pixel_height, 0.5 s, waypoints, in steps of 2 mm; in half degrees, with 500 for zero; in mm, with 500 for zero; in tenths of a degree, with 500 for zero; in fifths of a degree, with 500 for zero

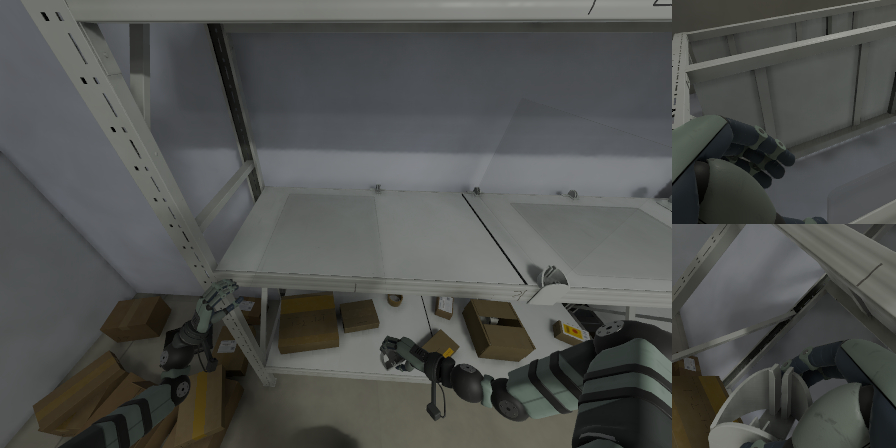R 159 701 257, -37 91 20, -59 -40 70, 46, tips 12 10 104, 20 70 105, 5 67 105, -9 36 46. L -259 511 338, 72 -1 70, -1 100 2, 44, tips 13 -11 104, 17 -68 105, 3 -68 105, -10 -68 102. Base. Head -6 39. Camera 1547, 0 63 78, 100 0 0

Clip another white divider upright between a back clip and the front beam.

R391356423500500500485t504536489i498481496m499482494r500500500 L236282519498499499501t500500500i500500500m500500500r500500500 B500500500 E500500
